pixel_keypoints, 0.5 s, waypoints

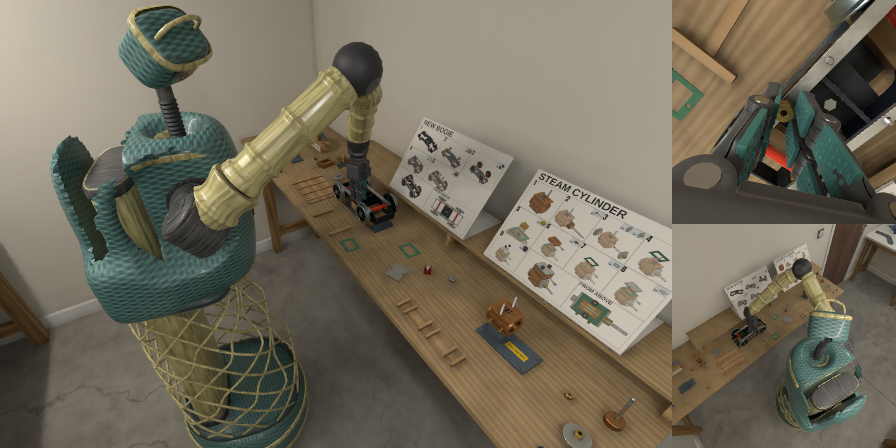R 88 -114 1436, 4 81 59, 60 -49 63, 16. Base. Camera 883, -4 -80 -60

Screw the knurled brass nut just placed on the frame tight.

R521414500519457505524454495 B500500500
